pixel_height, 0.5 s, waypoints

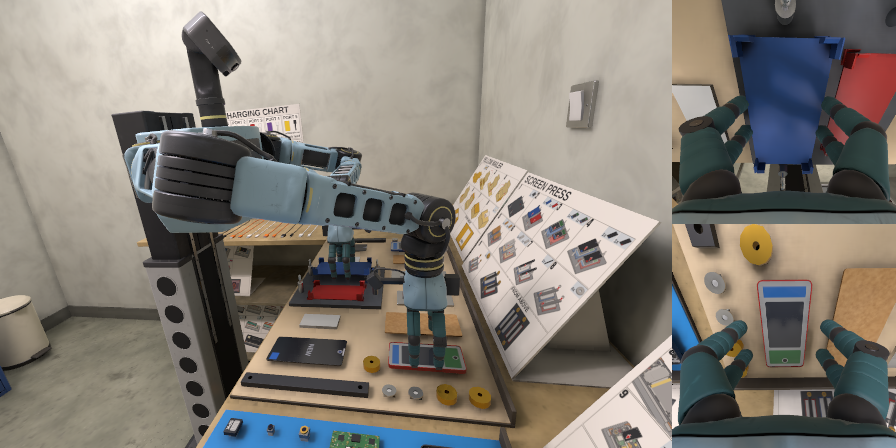R 120 356 444, 0 100 1, 19 -1 98, 76, tips 19 -46 131, 19 46 131, -19 46 131, -19 -46 131. L -10 365 782, 0 100 0, -19 0 -98, 74, tips 19 46 131, 19 -44 131, -19 -45 131, -19 45 131. Base. Camera 410, -3 29 96, 100 9 0

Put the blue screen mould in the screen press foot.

R423338054500500500501t500500500i500500500m500500500r500500500 L343265045500500500484t500495500i500508500m500507500r500490500
